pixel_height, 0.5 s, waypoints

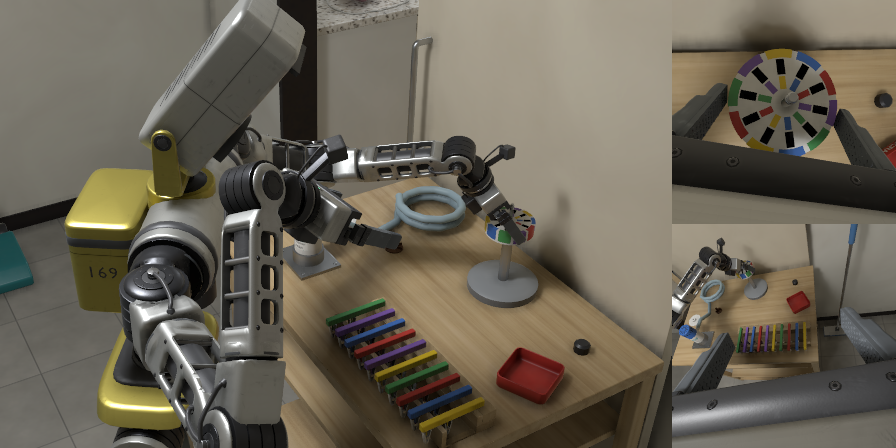R 38 690 1050, 63 55 55, 64 5 -77, 110. L 357 1069 1616, 55 82 14, 26 0 -97, 110. Base. Camera 1236, 0 55 83, 100 -1 0

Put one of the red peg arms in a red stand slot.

R360217546 L511227149500500500500 B500500500
